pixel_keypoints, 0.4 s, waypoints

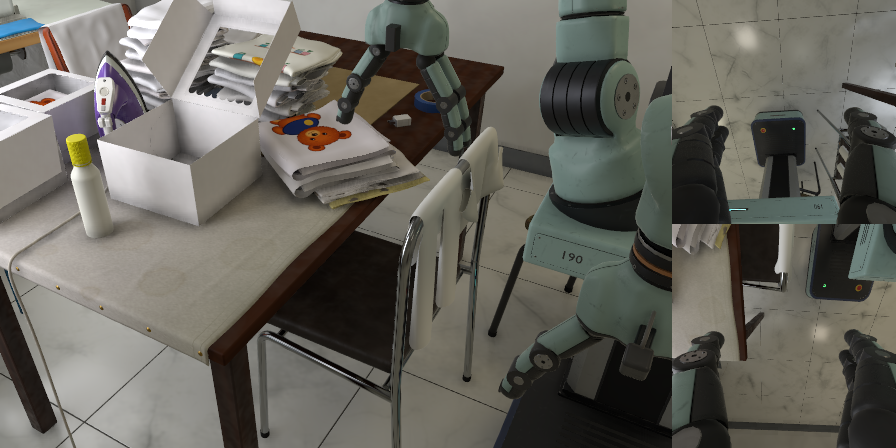R 93 -144 901, 0 83 56, 87 28 -41, 152, tips 0 -92 177, 15 90 178, -15 90 178. L 255 180 576, 0 83 56, -87 -28 41, 152, tips 0 92 177, 15 -91 178, -15 -91 178. Camera 710, 0 -83 -56

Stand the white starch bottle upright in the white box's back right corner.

R559227507505329506606371504t500507500i500493500m500493500
